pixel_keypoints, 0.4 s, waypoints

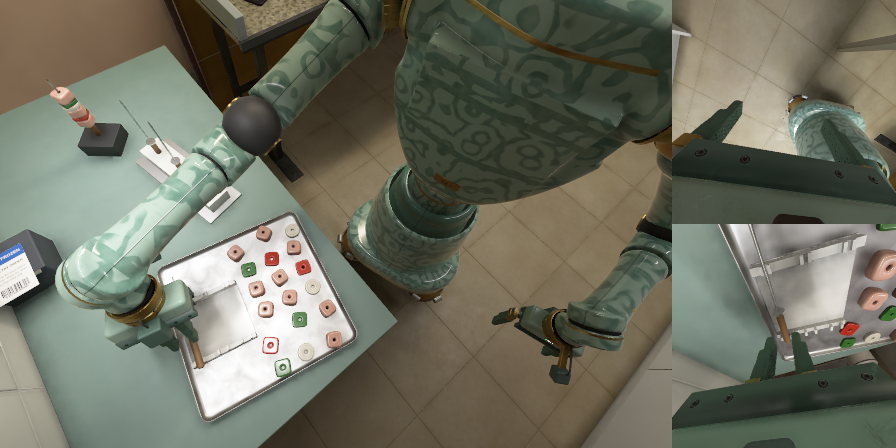R -263 197 542, 11 66 74, 89 -39 22, 22. L 423 253 719, -5 41 91, -84 -51 19, 110. Base. Camera 1413, 5 -41 -91

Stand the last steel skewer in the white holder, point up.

R322627588345680574367664573 B500500500
